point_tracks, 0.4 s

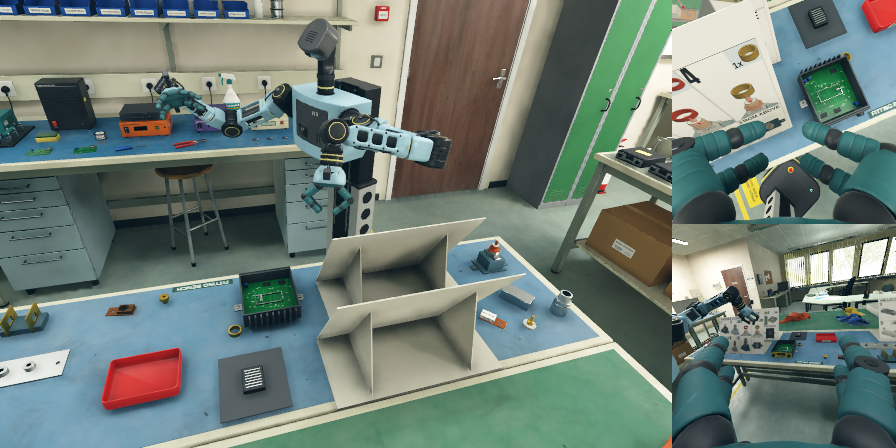R -523 -391 1274, 51 54 -67, -86 36 -37, 112, tips 19 -66 131, 19 66 131, -19 66 131, -19 -66 131. L -25 -21 1013, -9 99 14, -99 -10 8, 30, tips 19 23 109, 19 -23 109, -19 -23 109, -19 24 110. Base. Camera 781, 4 -84 -55
0: (171.3, 95.0, 1.354)
1: (198.7, 101.7, 1.299)
2: (159.1, 111.2, 1.250)
3: (0.019, -0.066, 0.131)
4: (0.019, 0.066, 0.131)
5: (-0.019, 0.066, 0.131)
6: (-0.019, -0.066, 0.131)
10: (329.6, 170.0, 0.995)
11: (316.5, 214.3, 1.015)
12: (335.0, 216.2, 1.010)
13: (0.019, 0.023, 0.109)
14: (0.019, -0.023, 0.109)
15: (-0.019, -0.023, 0.109)
16: (-0.019, 0.024, 0.110)
base: (0.000, 0.000, 0.000)

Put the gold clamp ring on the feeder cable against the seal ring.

0: (171.2, 95.0, 1.355)
1: (198.6, 101.8, 1.299)
2: (158.9, 111.3, 1.250)
10: (329.5, 170.0, 0.995)
11: (316.3, 214.3, 1.015)
12: (334.9, 216.2, 1.011)
16: (-0.019, 0.024, 0.109)
base: (0.100, -0.033, 0.002)
